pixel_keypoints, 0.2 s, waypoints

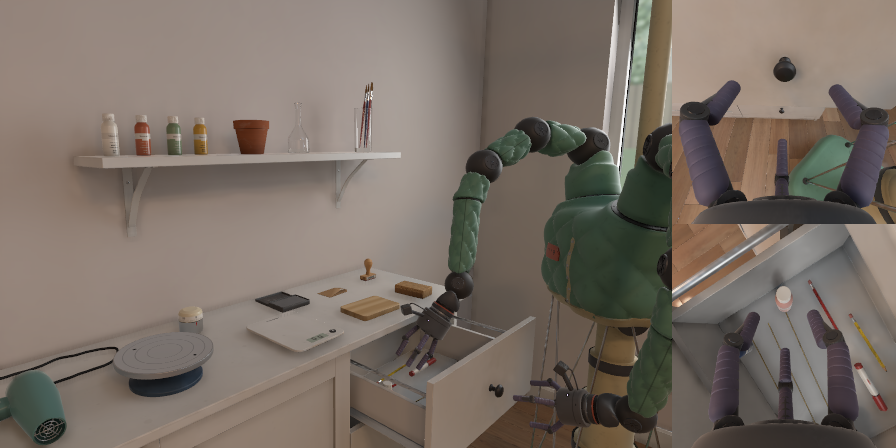R 199 368 1225, -55 83 -1, -63 -41 66, 62. L 477 448 1145, -67 17 72, 51 -59 62, 102. Camera 726, 0 -99 -17

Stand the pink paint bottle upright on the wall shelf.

R596659504 L735786504691747504679808504
